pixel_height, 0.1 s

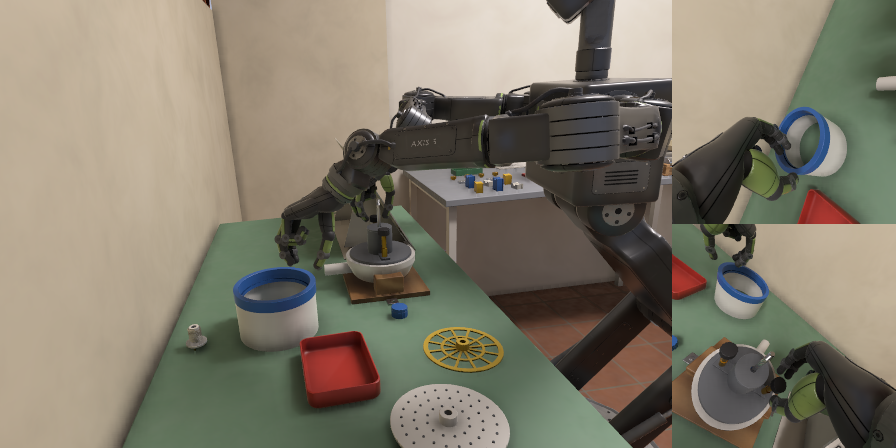R 69 309 1009, 1 100 -1, -99 1 -15, 32, tips 16 23 124, 24 71 125, 7 71 125, -10 41 64, -22 40 57. L -76 304 745, -17 97 -19, 90 7 -43, 35, tips 15 -22 124, 24 -72 125, 6 -71 126, -10 -40 66, -22 -39 60. Base. Camera 457, -2 31 95, 100 7 0

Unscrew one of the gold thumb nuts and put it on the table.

R374213148501533501499t500500500i500500500m500500500r500500501l500500501 L304259153t500500500i500500500m500500500r500500500l500500499 B500500500
